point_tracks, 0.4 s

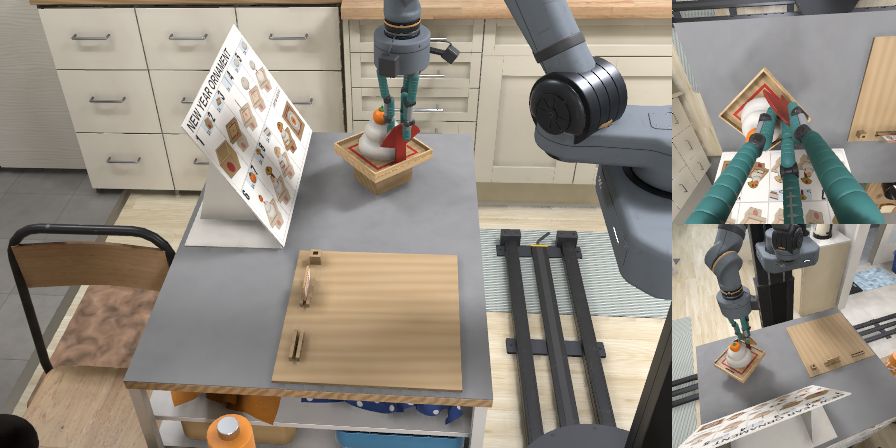R 124 -183 1428, 4 78 62, 56 50 -66, 21. Camera 892, -5 -79 -62
0: (400.4, 71.5, 1.354)
1: (393.0, 123.8, 1.442)
2: (406.3, 132.6, 1.415)

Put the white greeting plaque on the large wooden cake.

0: (390.1, 59.3, 1.297)
1: (380.4, 113.3, 1.389)
2: (399.4, 124.5, 1.354)
